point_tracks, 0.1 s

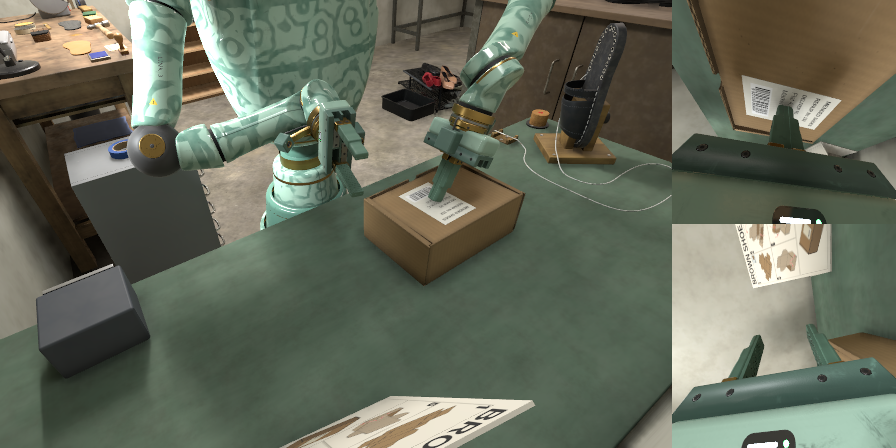R 32 -79 588, 33 68 -65, -5 71 71, 60. L 179 -53 688, -30 87 39, 56 49 -66, 0. Base. Camera 502, -5 -78 -63
0: (330.4, 129.4, 0.666)
1: (358.4, 148.5, 0.559)
2: (353.8, 191.0, 0.616)
10: (465.5, 127.5, 0.641)
11: (440.3, 195.4, 0.682)
12: (432.0, 190.4, 0.695)
base: (0.000, 0.000, 0.000)

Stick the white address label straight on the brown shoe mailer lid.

0: (320.4, 130.8, 0.645)
1: (347.2, 151.0, 0.538)
2: (343.6, 194.8, 0.595)
10: (458.3, 120.4, 0.648)
11: (433.6, 187.9, 0.689)
12: (425.5, 183.1, 0.702)
